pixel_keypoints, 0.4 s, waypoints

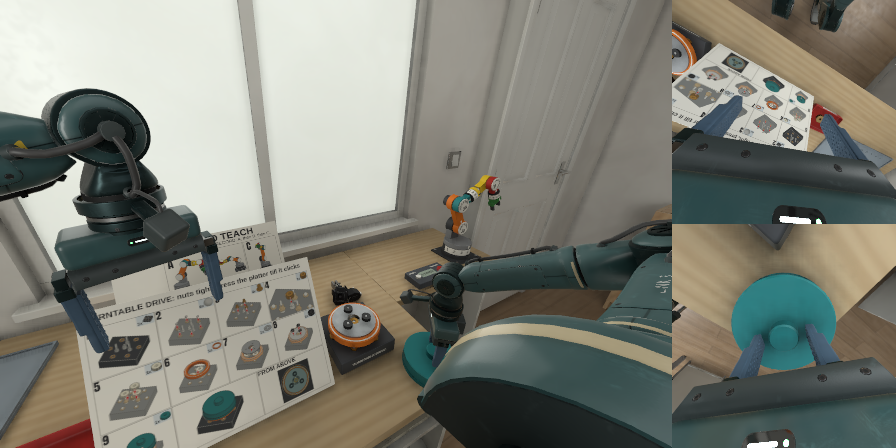R 244 309 605, 0 91 41, 23 -40 89, 58. L -210 107 303, 0 91 40, -74 27 -62, 110. Base. Camera 576, 0 -91 -40

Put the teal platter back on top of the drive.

R606632502599701522596674485 L297494499 B500500500
